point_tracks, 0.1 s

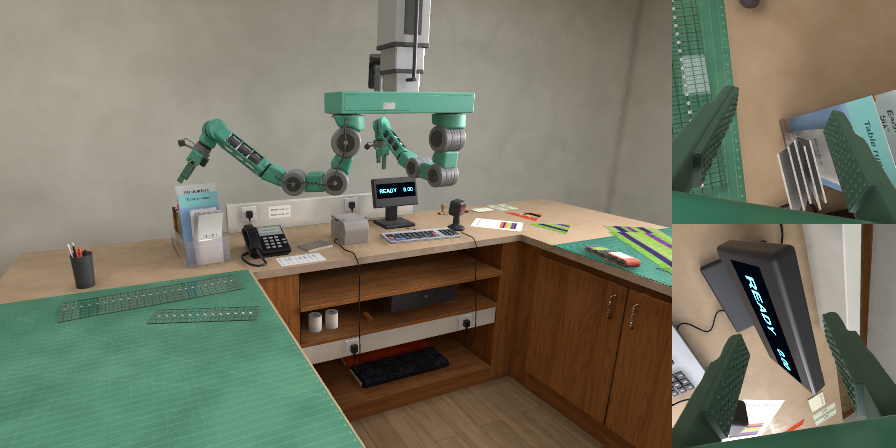R 255 -332 2499, 6 77 64, -34 -58 74, 62. L -625 -183 1809, -59 79 17, -6 -26 96, 72. Base. Camera 688, 0 -97 -26
0: (380.3, 145.3, 2.423)
1: (383.2, 167.6, 2.469)
2: (377.2, 160.6, 2.529)
10: (197.5, 154.2, 1.788)
11: (184.8, 176.4, 1.854)
12: (178.7, 180.0, 1.765)
base: (0.000, 0.000, 0.000)

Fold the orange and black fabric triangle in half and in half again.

10: (197.5, 154.1, 1.789)
11: (184.8, 176.4, 1.854)
12: (178.7, 180.0, 1.765)
base: (0.003, -0.064, 0.002)
